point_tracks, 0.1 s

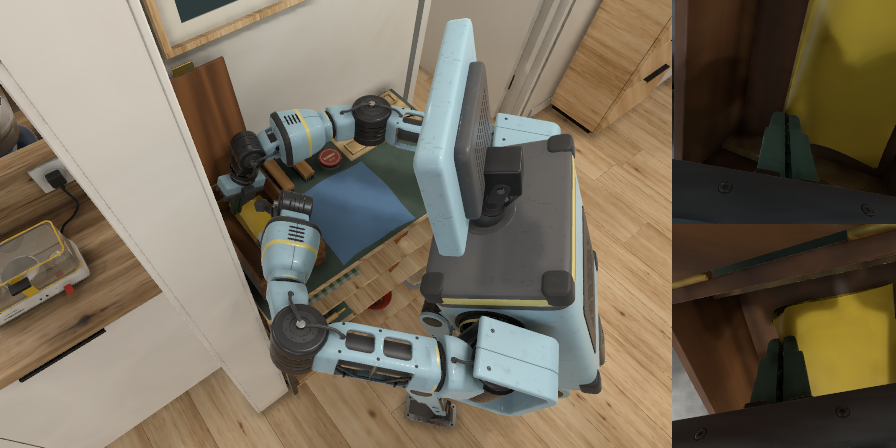R -267 -41 1228, -29 63 72, 76 -31 58, 2. L -154 88 1151, -30 59 75, 76 -32 56, 2. Base. Camera 1918, 0 -53 -85
0: (241.6, 176.1, 1.142)
1: (231.4, 208.9, 1.222)
2: (238.7, 206.4, 1.235)
10: (284.1, 230.6, 1.061)
11: (277.2, 256.5, 1.157)
12: (269.8, 259.6, 1.145)
base: (0.000, 0.000, 0.000)

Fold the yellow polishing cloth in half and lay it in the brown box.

0: (238.9, 182.8, 1.151)
1: (228.0, 214.8, 1.230)
2: (236.1, 212.1, 1.245)
10: (280.6, 236.9, 1.071)
11: (274.0, 262.1, 1.168)
12: (265.9, 265.6, 1.154)
